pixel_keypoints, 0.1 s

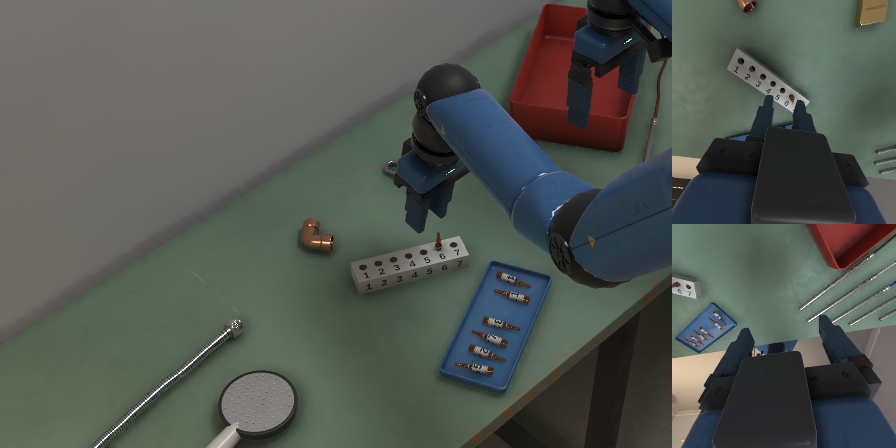R 361 -168 1510, 7 72 69, 75 -49 44, 94. L 122 -15 1505, -5 62 78, 75 -49 44, 30. Camera 1965, -7 -72 -69

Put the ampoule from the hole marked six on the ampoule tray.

R774202500 L602395505
